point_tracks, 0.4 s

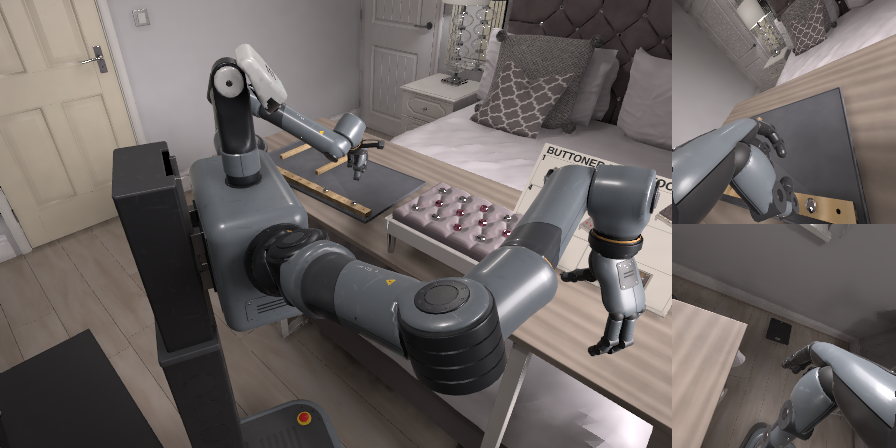R 415 139 714, -14 50 85, 34 83 -44, 96, tips 17 -13 122, 29 102 125, 6 107 124, -18 107 121. L 74 -154 1375, 2 83 56, -17 56 -81, 15, tips 18 -24 107, 26 -68 109, 6 -44 75, -13 -40 66. Base. Camera 767, -2 -83 -56
0: (641.9, 278.9, 0.612)
1: (567.2, 276.4, 0.740)
2: (609.4, 341.3, 0.689)
3: (0.017, -0.013, 0.122)
4: (0.029, 0.102, 0.125)
5: (0.006, 0.107, 0.124)
6: (-0.018, 0.107, 0.121)
10: (358.8, 138.8, 1.307)
11: (357.6, 176.9, 1.360)
12: (359.0, 171.8, 1.389)
13: (0.018, -0.024, 0.107)
14: (0.026, -0.068, 0.109)
15: (0.006, -0.044, 0.075)
16: (-0.013, -0.040, 0.066)
base: (0.000, 0.000, 0.000)

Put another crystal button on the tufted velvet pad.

0: (641.9, 279.0, 0.612)
1: (567.2, 276.6, 0.739)
2: (609.5, 341.4, 0.689)
4: (0.029, 0.105, 0.123)
10: (332.3, 140.7, 1.366)
11: (332.8, 177.2, 1.419)
12: (333.1, 172.2, 1.448)
13: (0.018, -0.024, 0.108)
14: (0.025, -0.067, 0.109)
